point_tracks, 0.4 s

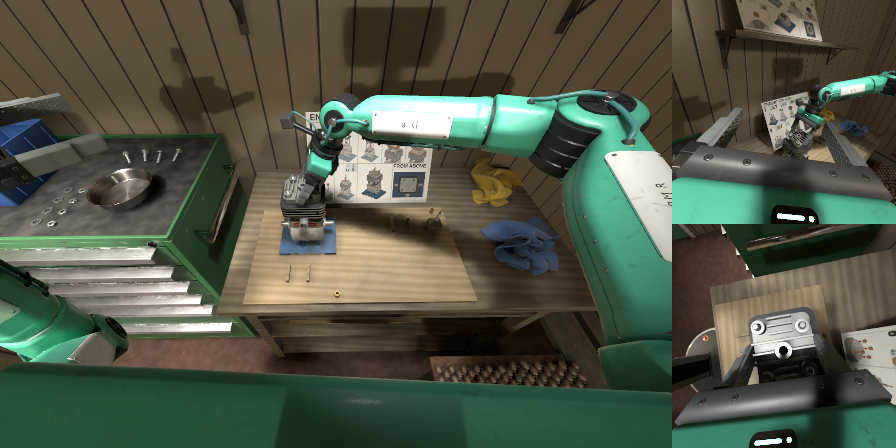R -84 -92 620, -46 57 68, -1 -77 64, 78. L -335 -129 312, 64 -54 54, 76 56 -33, 110. Base. Head 2 50. Camera 640, 0 -64 -77
0: (321.6, 149.9, 0.538)
1: (300.0, 200.5, 0.588)
2: (302.9, 174.1, 0.651)
10: (-73.9, 159.8, 0.248)
11: (93.4, 144.9, 0.291)
12: (52.5, 101.4, 0.334)
base: (0.000, 0.000, 0.000)
head: (0.041, 0.878)

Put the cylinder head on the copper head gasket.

0: (321.6, 150.6, 0.539)
1: (299.8, 203.7, 0.584)
2: (303.3, 172.5, 0.658)
10: (-73.9, 159.9, 0.247)
11: (93.5, 145.0, 0.291)
12: (52.5, 101.3, 0.334)
